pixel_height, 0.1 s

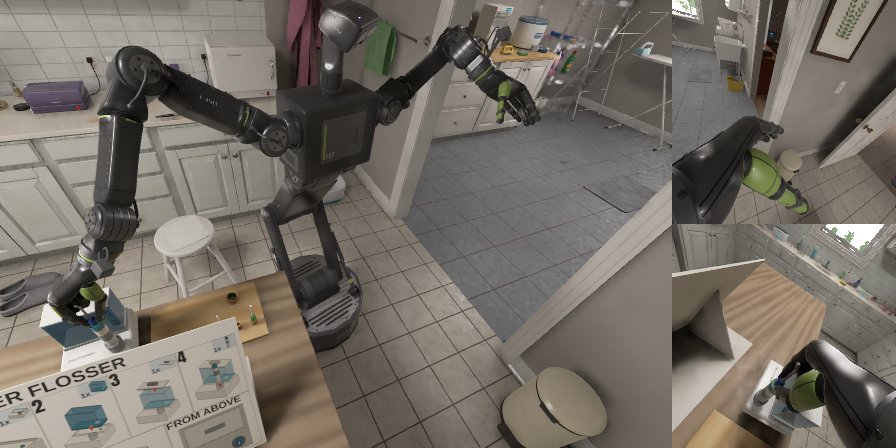R -457 607 317, 8 98 -16, -87 -1 -49, 0, tips 15 37 124, 16 58 125, 6 46 63, -10 42 56, -22 42 51. L 500 304 760, 21 62 -76, -96 -4 -29, 96, tips 15 12 123, 21 -106 124, 4 -106 125, -13 -107 122, -28 -104 102. Base. Camera 781, 5 69 73, 100 -8 0

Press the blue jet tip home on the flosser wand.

R094318168501500499500t501507498i501493498m500499500r500501500l500500500 L517118477500500500500 B500500500
